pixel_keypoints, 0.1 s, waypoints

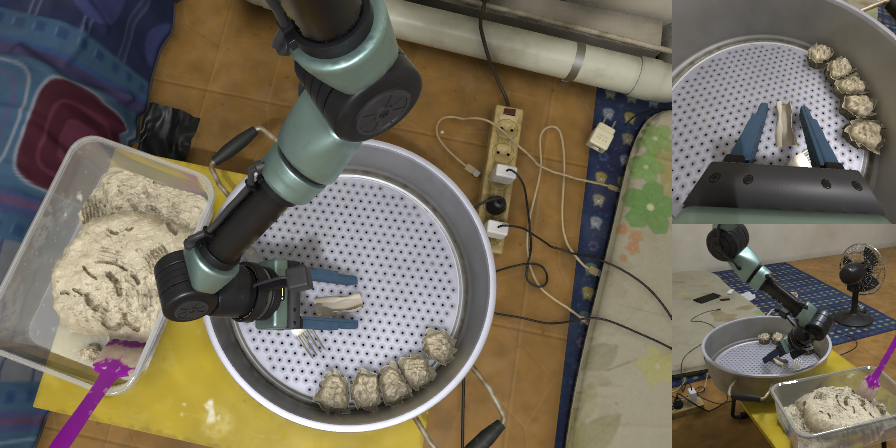R 15 104 811, 72 16 67, 1 97 -24, 47. Camera 1088, 1 -24 -97

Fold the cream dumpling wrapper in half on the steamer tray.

R423605505494579505495652505
